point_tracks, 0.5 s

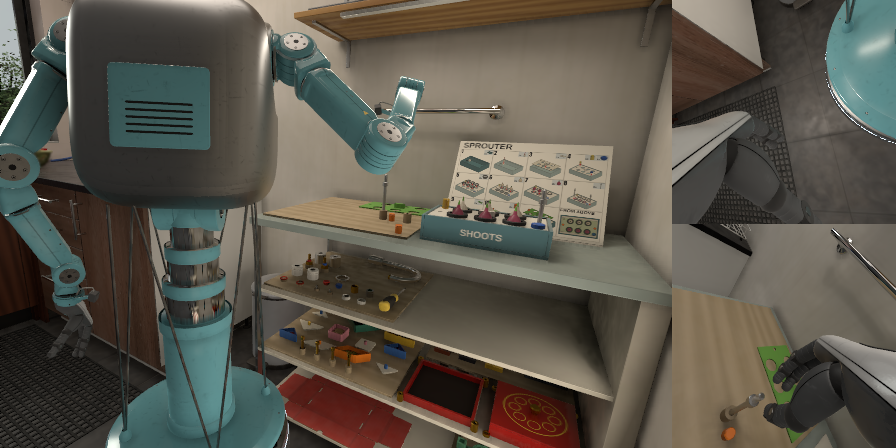R 165 -192 1087, -4 97 23, -10 -23 97, 27, tips 15 26 124, 24 68 126, 7 68 125. L -700 334 913, -15 93 -35, 11 -33 -94, 96, tips 15 12 123, 21 -106 124, 4 -106 125. Base. Camera 1007, 4 -97 -23
0: (391.1, 120.8, 1.059)
1: (390.2, 161.5, 1.064)
2: (386.4, 160.6, 1.109)
3: (0.015, 0.026, 0.124)
4: (0.024, 0.068, 0.126)
5: (0.007, 0.068, 0.125)
10: (84.6, 305.0, 0.955)
11: (51.7, 351.6, 0.859)
12: (79.0, 351.2, 0.968)
13: (0.015, 0.012, 0.123)
14: (0.021, -0.106, 0.124)
15: (0.004, -0.106, 0.125)
base: (0.000, 0.000, 0.000)

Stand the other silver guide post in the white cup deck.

0: (388.7, 120.7, 1.063)
1: (387.8, 161.4, 1.069)
2: (383.8, 160.3, 1.114)
10: (84.5, 305.1, 0.955)
11: (51.5, 351.7, 0.859)
12: (78.9, 351.3, 0.967)
